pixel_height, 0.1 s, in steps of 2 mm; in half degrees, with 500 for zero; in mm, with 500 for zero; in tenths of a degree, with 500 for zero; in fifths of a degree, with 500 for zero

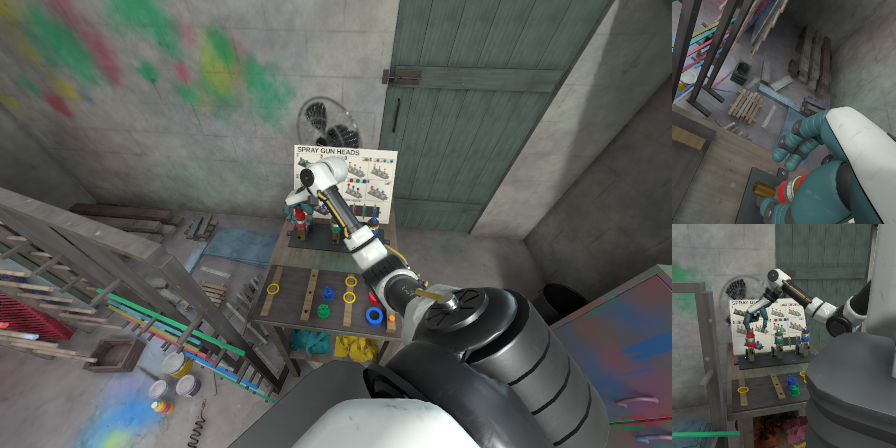R -118 536 542, -1 100 -2, -97 0 26, 34, tips 15 22 124, 24 71 125, 6 71 126, -10 40 66, -21 39 60. Base. Head -40 45. Camera 1538, 0 71 70, 100 0 0

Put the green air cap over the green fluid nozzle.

R302240481500492500501t499500500i500500500m500499500r500500499l500500500 B500500500
